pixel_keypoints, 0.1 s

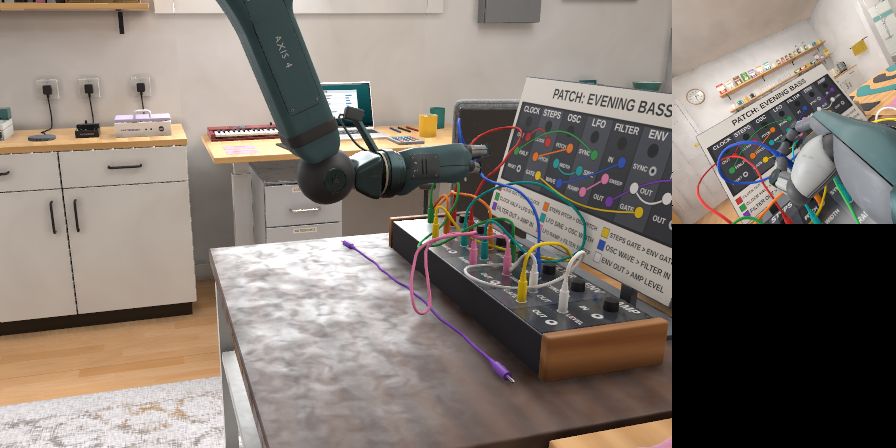R 192 -91 981, 53 -5 84, 84 -2 -53, 0, tips 19 36 106, 22 55 108, 6 45 63. Camera 1188, -1 -96 -28

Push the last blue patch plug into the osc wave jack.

R586467508615457506628456506t502509496i499490494m500499501
